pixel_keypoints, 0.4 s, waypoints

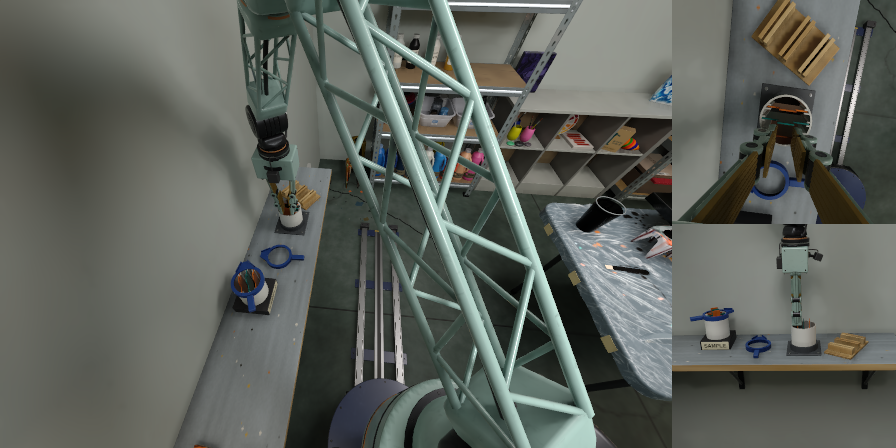R -178 -62 920, 0 62 78, 100 8 -6, 25. Camera 802, 0 -62 -78

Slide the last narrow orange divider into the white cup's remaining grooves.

R445436501441473502458475500
